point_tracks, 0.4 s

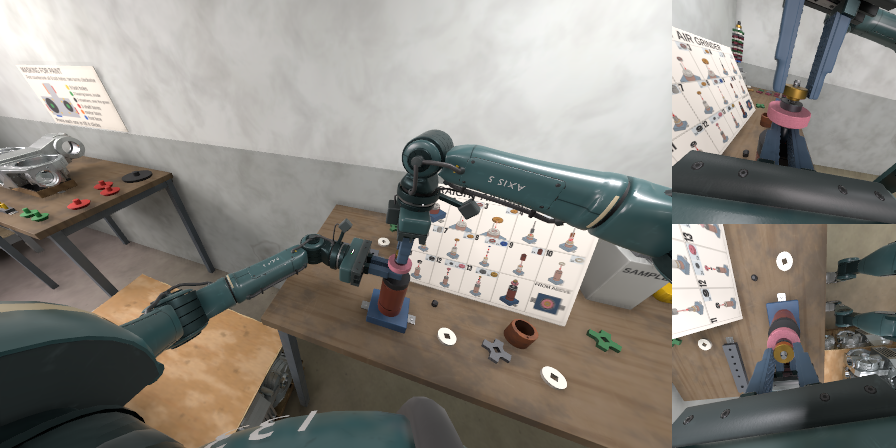R 139 59 469, 0 80 60, -23 59 -78, 26. L 138 107 507, 94 22 -28, -35 57 -75, 11. Base. Camera 558, 0 -80 -61
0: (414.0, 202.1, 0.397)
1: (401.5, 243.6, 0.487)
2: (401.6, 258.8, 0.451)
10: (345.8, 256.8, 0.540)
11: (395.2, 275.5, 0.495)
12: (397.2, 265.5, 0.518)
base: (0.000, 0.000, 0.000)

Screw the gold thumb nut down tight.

0: (413.6, 202.1, 0.398)
1: (394.5, 241.7, 0.493)
2: (409.2, 261.5, 0.446)
10: (345.7, 256.7, 0.540)
11: (395.5, 273.6, 0.499)
12: (396.8, 267.2, 0.514)
